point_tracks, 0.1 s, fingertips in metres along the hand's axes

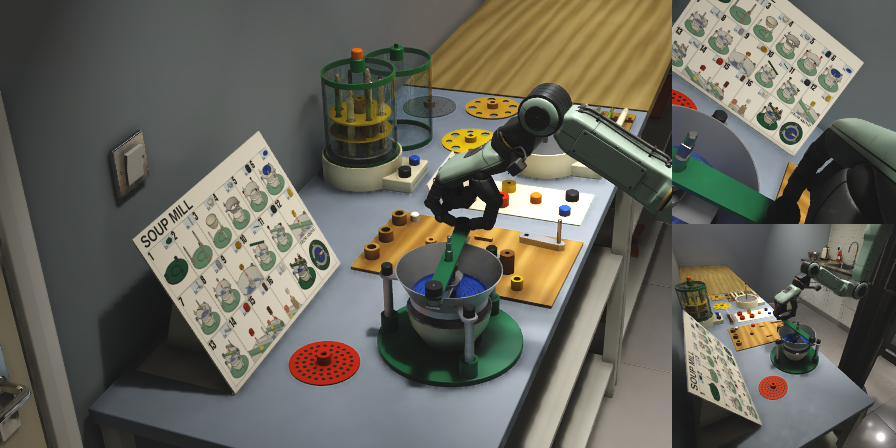R 215 5 1781, 3 86 50, -90 -20 40, 9, tips 22 35 129, 24 75 130, 8 53 76, -14 50 68. Base. Camera 1059, -6 -87 -49
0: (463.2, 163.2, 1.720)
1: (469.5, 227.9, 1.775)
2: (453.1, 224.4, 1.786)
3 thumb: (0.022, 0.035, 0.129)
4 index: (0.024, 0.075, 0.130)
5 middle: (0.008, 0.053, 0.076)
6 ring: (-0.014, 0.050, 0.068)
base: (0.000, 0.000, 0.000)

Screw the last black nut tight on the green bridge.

0: (463.6, 163.5, 1.720)
1: (466.7, 228.1, 1.775)
2: (456.9, 224.5, 1.786)
3 thumb: (0.023, 0.046, 0.124)
4 index: (0.026, 0.064, 0.125)
5 middle: (0.008, 0.054, 0.076)
6 ring: (-0.014, 0.052, 0.067)
